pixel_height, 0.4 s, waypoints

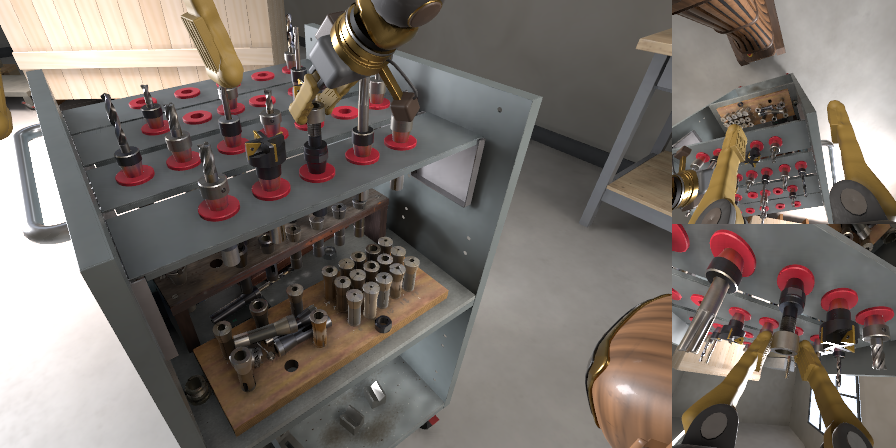R -33 205 519, -46 73 50, -73 0 -68, 30. L -116 70 212, 1 100 -2, -82 0 -57, 100. Camera 654, -1 62 79, 100 2 0

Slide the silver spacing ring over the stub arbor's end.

R313107445500500500470 L117081584500500500500
